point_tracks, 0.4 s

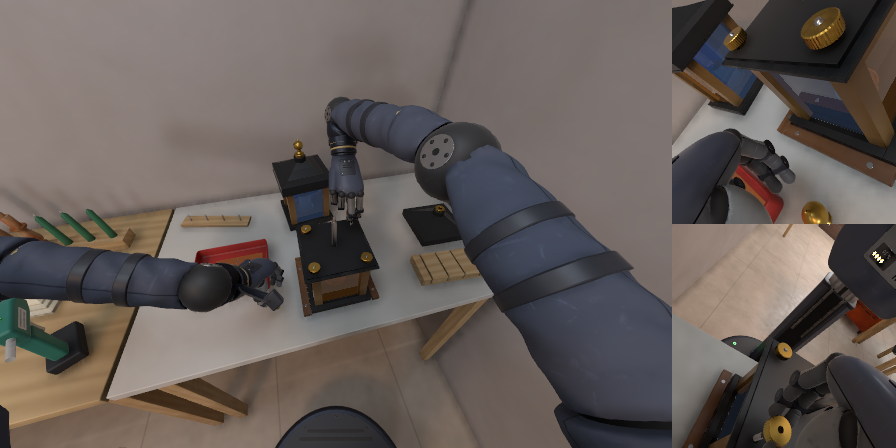R 39 -32 572, 0 71 71, 12 70 -70, 18, tips 15 29 124, 24 63 125, 6 62 125, -10 43 57, -22 42 52. L -161 167 560, 0 71 71, -26 68 -68, 40, tips 15 -19 124, 24 -74 125, 6 -74 125, -10 -40 66, -21 -39 60. Base. Head 0 45. Camera 590, 0 -71 -70
0: (353.4, 168.5, 0.487)
1: (349.3, 205.4, 0.585)
2: (351.9, 215.6, 0.558)
3: (0.015, 0.029, 0.124)
4: (0.024, 0.063, 0.125)
5: (0.006, 0.062, 0.125)
6: (-0.010, 0.043, 0.057)
7: (-0.022, 0.042, 0.052)
10: (258.3, 262.3, 0.475)
11: (264.0, 302.0, 0.539)
12: (275.1, 280.4, 0.580)
13: (0.015, -0.019, 0.124)
14: (0.024, -0.074, 0.125)
15: (0.006, -0.074, 0.125)
16: (-0.010, -0.040, 0.066)
17: (-0.021, -0.039, 0.060)
base: (0.000, 0.000, 0.000)
head: (0.001, 0.782)

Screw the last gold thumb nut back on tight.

0: (353.9, 175.8, 0.501)
1: (350.2, 212.5, 0.594)
2: (351.8, 218.8, 0.577)
3: (0.015, 0.037, 0.122)
4: (0.023, 0.058, 0.124)
5: (0.006, 0.057, 0.123)
6: (-0.010, 0.043, 0.056)
7: (-0.021, 0.042, 0.052)
10: (258.5, 262.2, 0.475)
11: (264.2, 301.9, 0.540)
12: (275.2, 280.5, 0.580)
13: (0.015, -0.020, 0.124)
16: (-0.010, -0.041, 0.066)
head: (0.002, 0.783)
